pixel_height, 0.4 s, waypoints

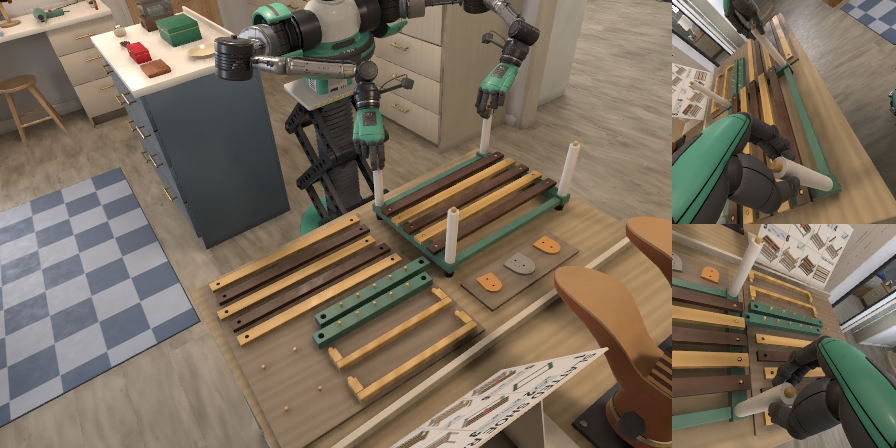R 37 650 997, 1 100 1, -4 1 -100, 17, tips 14 30 124, 23 60 125, 6 62 125, -10 43 56, -22 42 51. L 374 652 1212, 1 100 1, 77 -1 64, 16, tips 16 -31 124, 23 -62 124, 6 -63 124, -10 -43 56, -22 -42 51. Base. Camera 839, -7 65 76, 99 11 0

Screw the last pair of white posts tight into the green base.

R376162188500591502484t503515496i500493498m500495498r499499500l501499500 L487111186501591502485t498481494i499507498m500508496r500500500l501501501 B500500500
